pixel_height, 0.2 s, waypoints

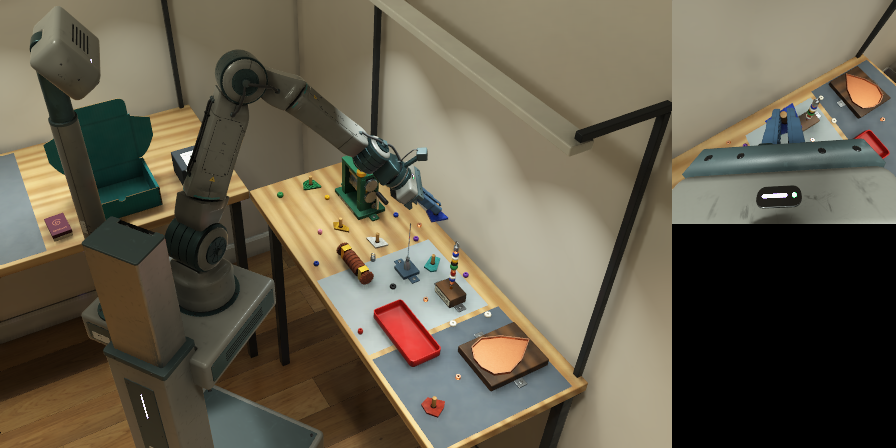R 235 1170 1401, 72 70 0, 1 0 -100, 9. Base. Camera 1417, 0 66 75, 100 0 0

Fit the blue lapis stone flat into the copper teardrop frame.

R449214250500492500492 B500500500
